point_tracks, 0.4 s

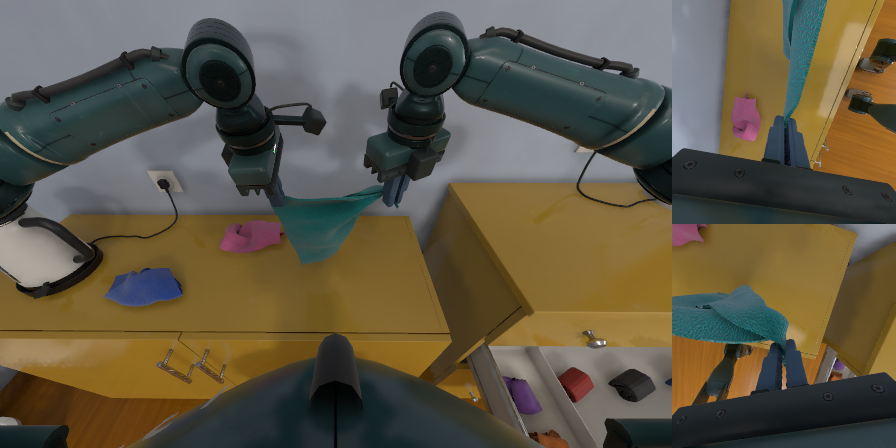R 101 -48 398, 0 61 79, 89 -36 28, 7. L -104 -47 400, 5 53 85, 1 85 -53, 3. Base. Head 0 43. Camera 798, 0 -73 -68
0: (409.3, 133.8, 0.303)
1: (385.3, 198.7, 0.394)
2: (397.7, 193.8, 0.402)
10: (252.5, 140.1, 0.298)
11: (275.9, 202.0, 0.394)
12: (277.6, 192.0, 0.406)
base: (0.000, 0.000, 0.000)
head: (-0.001, 0.752)

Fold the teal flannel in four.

0: (408.6, 131.1, 0.306)
1: (385.4, 197.4, 0.396)
2: (399.7, 195.2, 0.399)
10: (250.4, 139.9, 0.298)
11: (274.4, 201.3, 0.394)
12: (275.8, 192.4, 0.405)
head: (0.000, 0.752)
